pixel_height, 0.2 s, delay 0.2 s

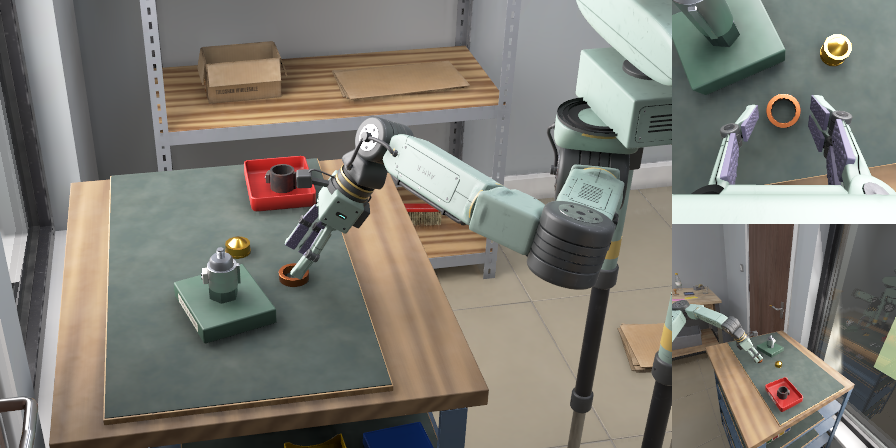R -61 928 1394, -54 84 -1, -2 0 100, 65. Camera 985, 0 53 85, 100 0 0

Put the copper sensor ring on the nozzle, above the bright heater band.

R294262042
